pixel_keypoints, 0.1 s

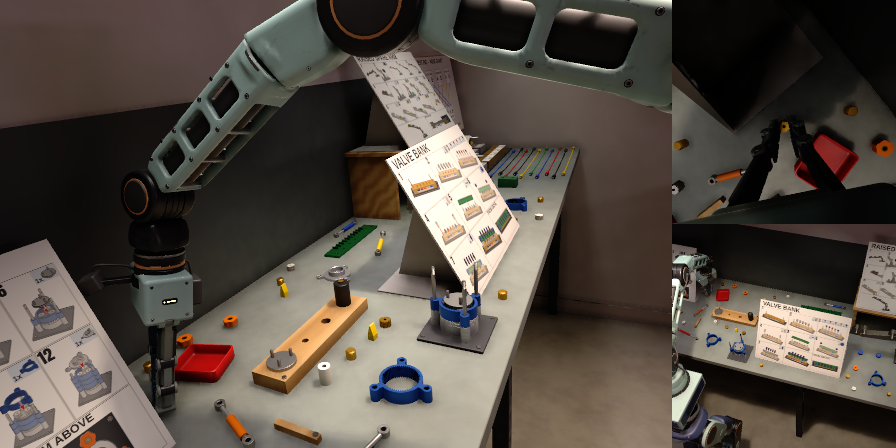R -243 236 619, -6 98 19, -56 -19 81, 17. Base. Camera 411, -12 -94 -31

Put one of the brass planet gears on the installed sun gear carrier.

R326627498329751509325741488 B500500500
